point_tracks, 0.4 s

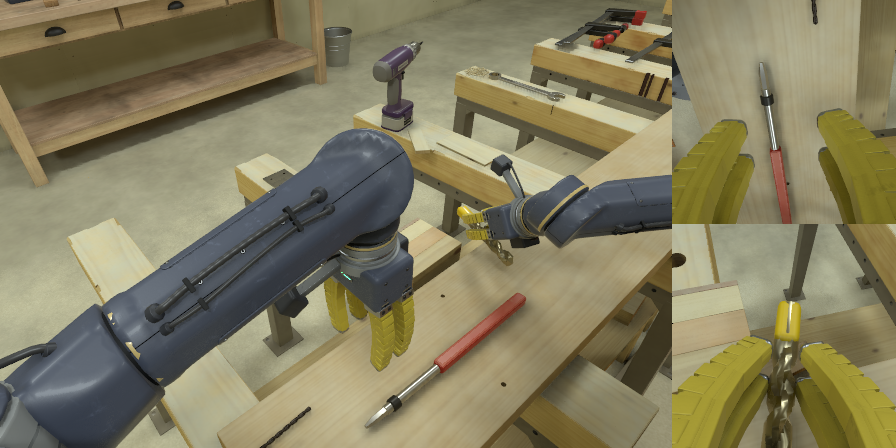R 271 -2 900, -24 6 97, 94 -25 24, 19. L 40 137 581, 7 75 65, -63 -48 62, 50. Camera 668, -5 -79 -62
0: (515.4, 217.3, 0.784)
1: (468.4, 224.6, 0.895)
2: (486.0, 219.6, 0.905)
10: (365.4, 267.2, 0.503)
11: (349.3, 317.8, 0.603)
12: (387.4, 353.4, 0.560)

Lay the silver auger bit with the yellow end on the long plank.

0: (571.3, 231.5, 0.752)
1: (516.6, 237.1, 0.864)
2: (532.2, 232.5, 0.872)
10: (365.6, 267.1, 0.503)
11: (349.5, 318.0, 0.602)
12: (387.2, 353.2, 0.560)
